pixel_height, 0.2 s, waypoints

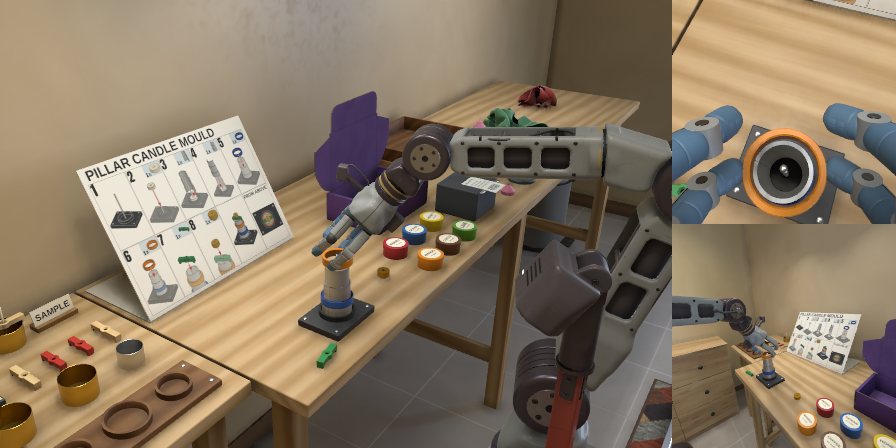R -6 549 1042, -62 77 16, 27 1 96, 47, tips 19 -32 147, 18 31 146, -18 33 146, -18 -33 147. Base. Camera 695, 0 43 90, 100 0 0

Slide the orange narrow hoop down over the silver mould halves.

R331247145500500500501t500499500i500500500m500493499r500508498 B500500500
